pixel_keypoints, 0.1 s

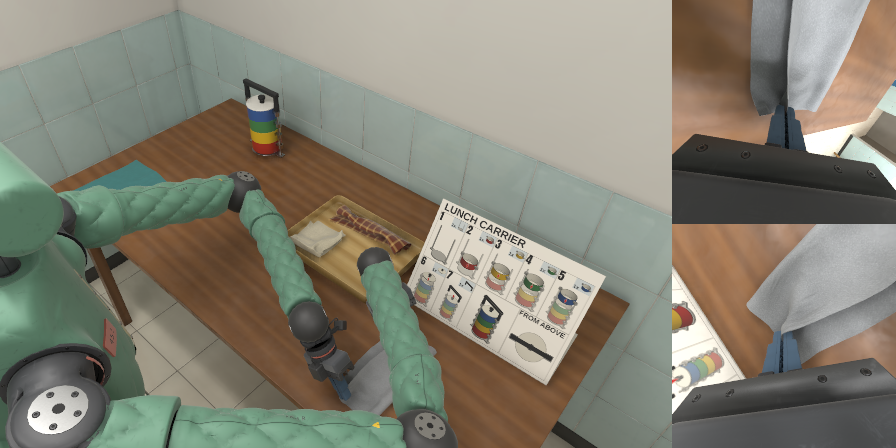R 173 278 1353, 38 86 34, -89 44 -12, 2. L 19 393 1231, 38 86 34, 65 2 -76, 2. Base. Camera 1931, -1 -74 -68

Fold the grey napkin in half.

R550604501571657501561665500 L487691500511753498503748502 B500500500
